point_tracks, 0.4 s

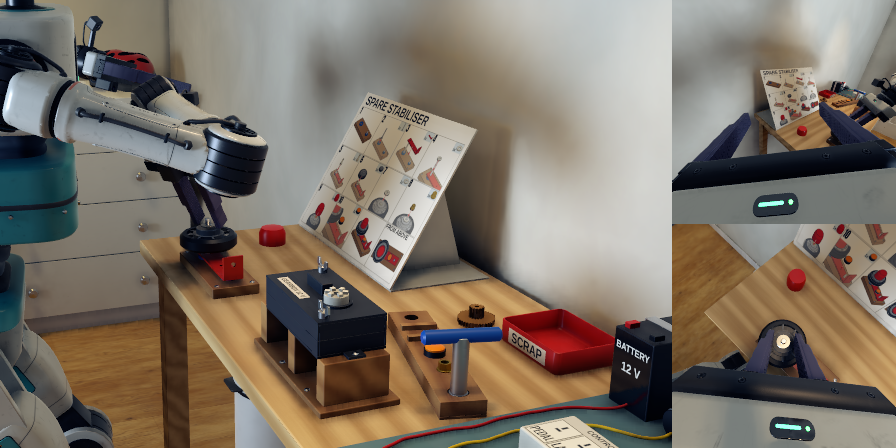R -222 -12 1697, 24 71 66, 87 15 -47, 37. L -338 -283 1980, 92 28 -27, -29 2 -96, 128. Base. Camera 560, 2 -96 -28
0: (184.2, 164.5, 1.617)
1: (194.4, 213.7, 1.710)
2: (220.9, 218.4, 1.683)
10: (117.9, 70.2, 2.012)
11: (151.7, 79.6, 1.909)
12: (184.6, 87.9, 2.051)
base: (0.000, 0.000, 0.000)

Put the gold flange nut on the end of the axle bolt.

0: (187.9, 146.9, 1.602)
1: (200.5, 197.7, 1.694)
2: (223.6, 201.9, 1.669)
10: (117.8, 70.3, 2.012)
11: (151.6, 79.7, 1.909)
12: (184.5, 88.0, 2.051)
